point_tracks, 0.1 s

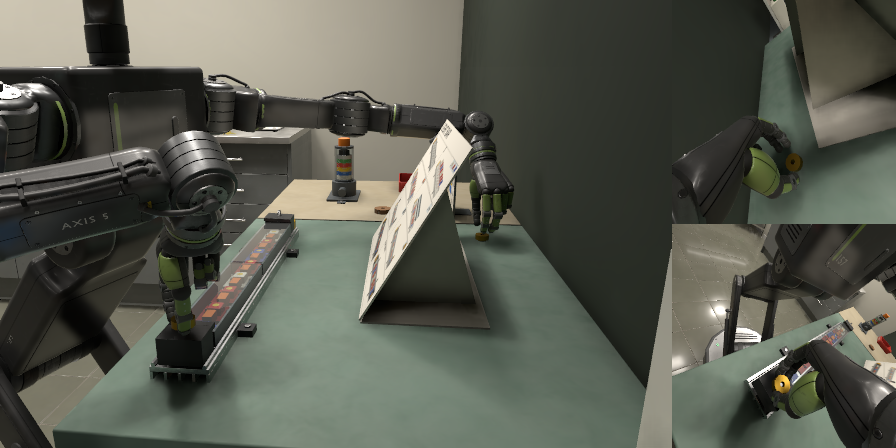R -190 114 668, 0 96 27, -39 -25 89, 21, tips 15 28 124, 24 63 125, 6 65 125, -10 43 56, -22 42 51. L 322 -1 1192, -1 96 27, -16 -27 95, 39, tips 15 -19 125, 24 -74 126, 6 -74 125, -10 -40 67, -21 -39 60. Base. Camera 368, 0 -96 -28
0: (172.6, 221.9, 0.636)
1: (182.7, 322.6, 0.650)
2: (178.2, 309.4, 0.687)
3: (0.015, 0.028, 0.124)
4: (0.024, 0.063, 0.125)
5: (0.006, 0.065, 0.125)
6: (-0.010, 0.043, 0.056)
7: (-0.022, 0.042, 0.051)
10: (486.0, 168.5, 1.160)
11: (476.0, 219.0, 1.221)
12: (487.3, 226.2, 1.164)
13: (0.015, -0.019, 0.125)
14: (0.024, -0.074, 0.126)
15: (0.006, -0.074, 0.125)
16: (-0.010, -0.040, 0.067)
17: (-0.021, -0.039, 0.060)
base: (0.000, 0.000, 0.000)

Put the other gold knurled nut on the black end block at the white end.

0: (172.8, 222.4, 0.636)
1: (182.0, 320.6, 0.657)
2: (179.2, 312.2, 0.680)
3: (0.015, 0.041, 0.120)
4: (0.023, 0.057, 0.123)
5: (0.006, 0.056, 0.122)
7: (-0.021, 0.041, 0.051)
10: (485.8, 173.7, 1.162)
11: (475.9, 223.9, 1.222)
12: (487.1, 231.3, 1.166)
14: (0.024, -0.073, 0.125)
17: (-0.022, -0.039, 0.059)
